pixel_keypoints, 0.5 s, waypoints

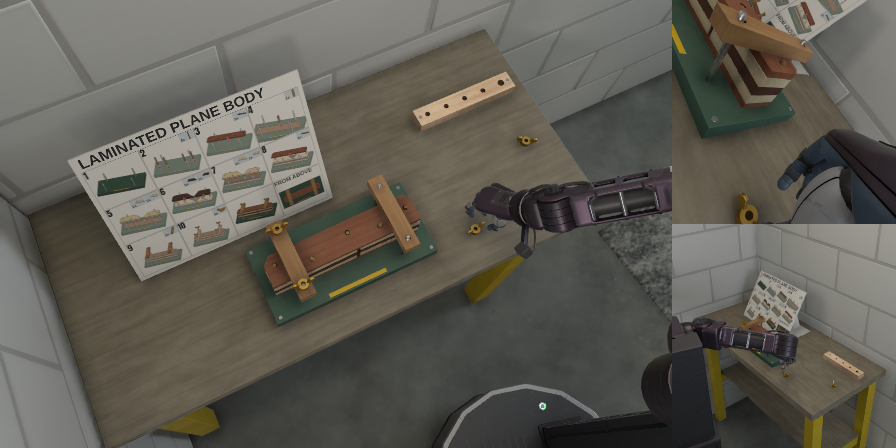R 283 -8 1202, -1 35 94, -79 -57 21, 19, tips 13 17 105, 13 61 105, 5 37 62, -8 34 55, -18 33 50. Base. Camera 1177, 1 -35 -94

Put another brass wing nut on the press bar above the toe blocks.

R652471539644512536630498535t500500500i500500500m500500500l500500500 B500500500
